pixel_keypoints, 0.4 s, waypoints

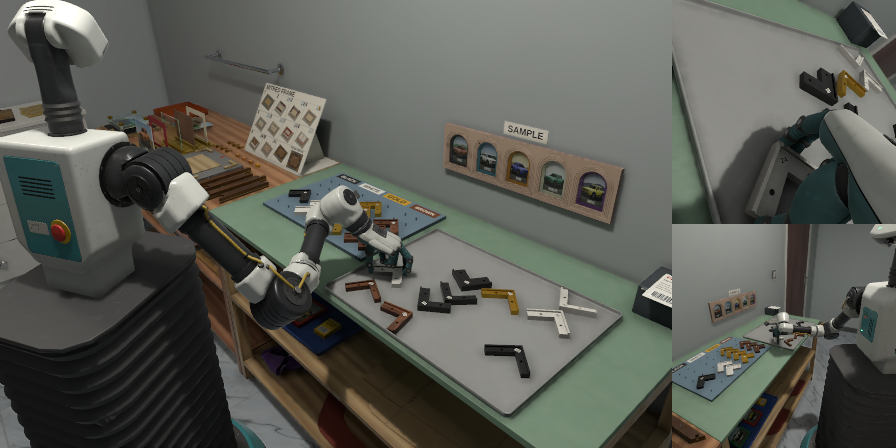R 132 116 1315, 9 88 47, 98 0 -18, 69, tips 15 6 125, 24 90 126, 7 90 125, -10 40 60, -21 39 54. Base. Camera 754, -6 -88 -47

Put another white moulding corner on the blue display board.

R548486486536547486564548488t502535495i499481499m500482497r500501497l500501498 B500500500
